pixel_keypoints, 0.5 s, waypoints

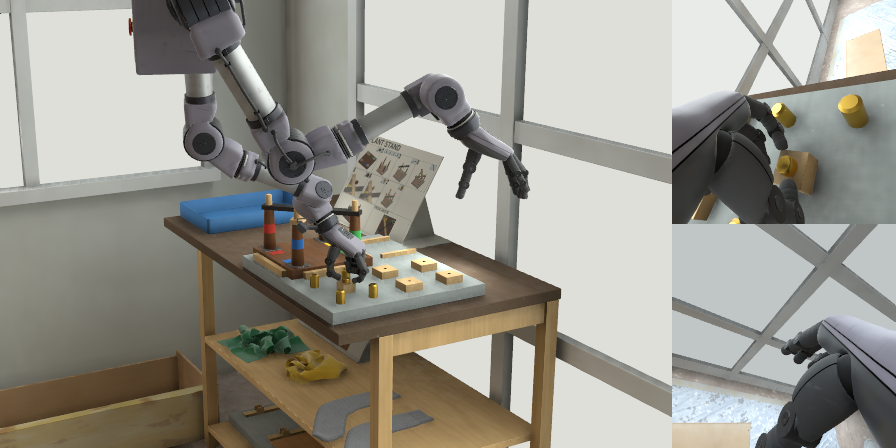R 301 -63 2029, 0 96 27, 99 -4 15, 96, tips 15 -12 123, 26 105 124, 5 106 125, -16 106 122, -40 102 103. L 28 143 2556, 0 96 27, -93 -10 35, 18, tips 15 -24 108, 23 -69 110, 5 -44 74, -11 -40 66, -27 -38 59. Base. Camera 1716, 0 -96 -27

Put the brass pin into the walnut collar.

R654361500623452500680449500 L510515500505583499516586501t500496500i499506500m500500500r500500500l500500500 B500500500
